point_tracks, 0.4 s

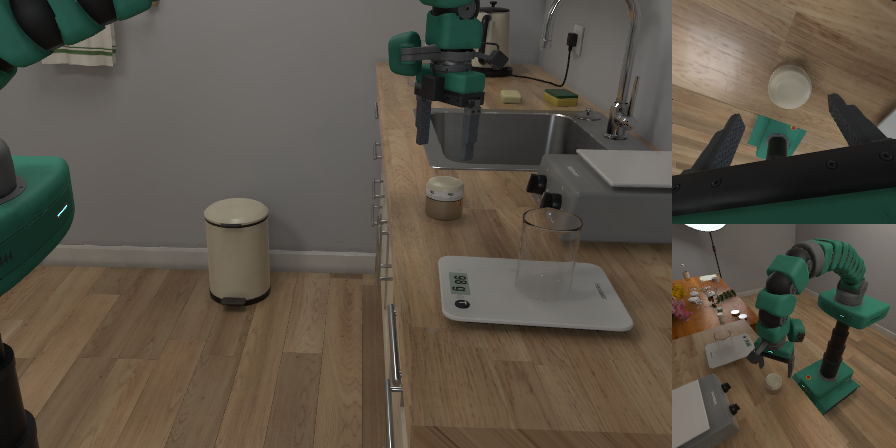R 175 -129 1078, -2 92 38, 55 33 -76, 94. Camera 417, 1 -92 -39
0: (449.4, 68.5, 1.032)
1: (419.8, 135.3, 1.122)
2: (467.7, 152.3, 1.035)

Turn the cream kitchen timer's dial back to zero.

0: (447.7, 73.2, 1.036)
1: (420.1, 139.6, 1.127)
2: (465.4, 156.7, 1.037)
